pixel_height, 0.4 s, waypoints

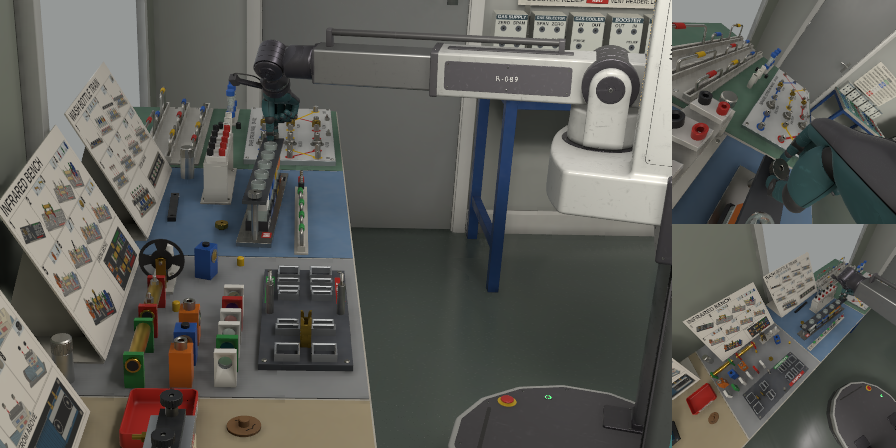R -120 735 2318, 0 100 -1, 15 1 99, 6, tips 20 30 122, 15 69 123, 7 33 70, -7 29 65, -16 31 56. Base. Camera 849, 1 38 92, 100 -3 0

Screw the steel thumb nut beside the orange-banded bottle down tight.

R274133114499386501499t499500500i500499500m500500500r500501499l501500500 B500500500
